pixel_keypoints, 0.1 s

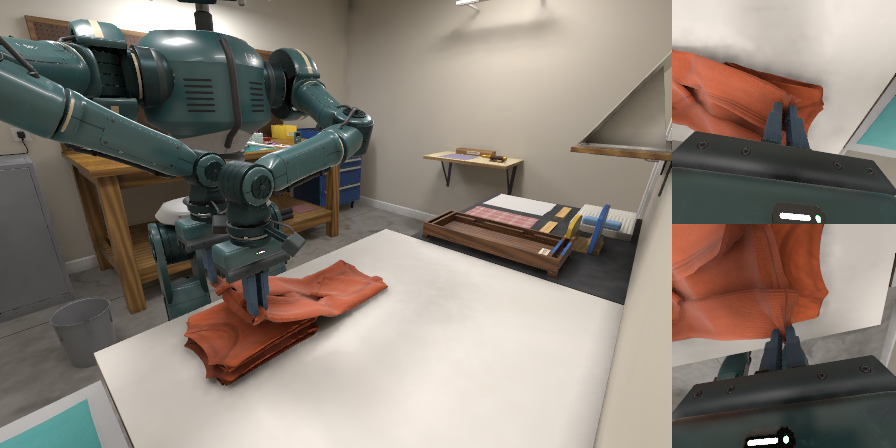R -233 99 627, -2 94 35, -71 24 -67, 7. L -132 136 538, -1 93 36, -70 25 -67, 8. Base. Camera 430, 1 -94 -35

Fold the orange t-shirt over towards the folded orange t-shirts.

R370501498383583495371590501 L411536500411637502423629496 B500500500
